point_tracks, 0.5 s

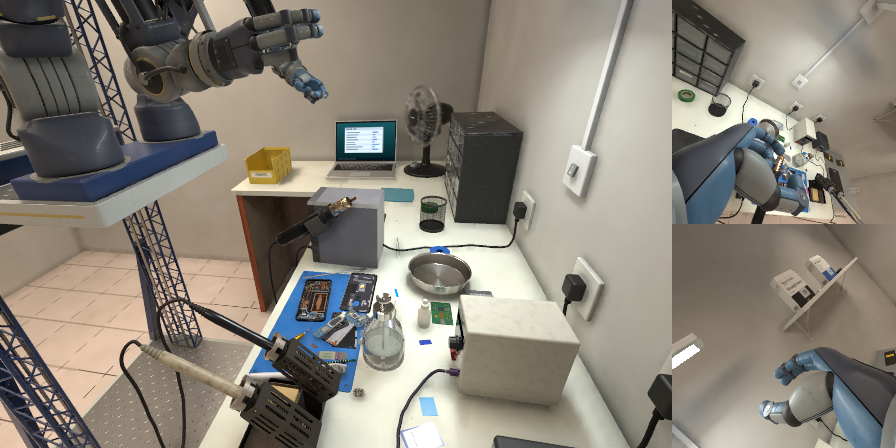R -33 -232 381, 96 -26 12, 22 42 -88, 31, tips 13 17 105, 20 60 106, 5 62 105, -9 34 56. L -72 -344 837, -11 58 -80, -90 -41 -17, 20, tips 14 -16 91, 14 -61 91, 5 -37 62, -9 -34 56. Camera 516, -6 -89 -45
0: (203.8, 45.4, 0.366)
1: (303.7, 28.4, 0.403)
2: (310.1, 23.3, 0.358)
3: (0.013, 0.017, 0.105)
4: (0.020, 0.060, 0.106)
5: (0.005, 0.062, 0.105)
6: (-0.009, 0.034, 0.056)
10: (314.8, 79.5, 0.934)
11: (300.2, 86.3, 0.834)
12: (314.2, 93.7, 0.841)
13: (0.014, -0.016, 0.091)
14: (0.014, -0.061, 0.091)
15: (0.005, -0.037, 0.062)
16: (-0.009, -0.034, 0.056)

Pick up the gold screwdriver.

0: (225.8, 74.0, 0.346)
1: (315.0, 69.5, 0.417)
2: (331.6, 64.2, 0.383)
3: (0.013, 0.023, 0.104)
4: (0.020, 0.056, 0.104)
5: (0.005, 0.056, 0.104)
6: (-0.009, 0.034, 0.055)
10: (333.8, 84.2, 0.810)
11: (300.9, 107.0, 0.755)
12: (311.5, 117.5, 0.762)
13: (0.015, -0.022, 0.091)
14: (0.015, -0.057, 0.091)
16: (-0.009, -0.034, 0.055)
